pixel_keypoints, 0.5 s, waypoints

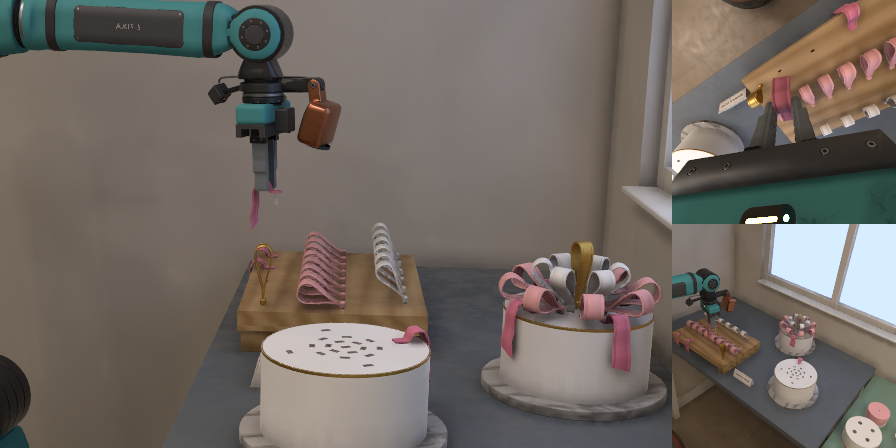R -107 -65 1711, 2 98 19, 32 -18 93, 20. Base. Camera 521, 3 -98 -20

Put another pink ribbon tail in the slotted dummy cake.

R464328362453465368474461361 B500500500
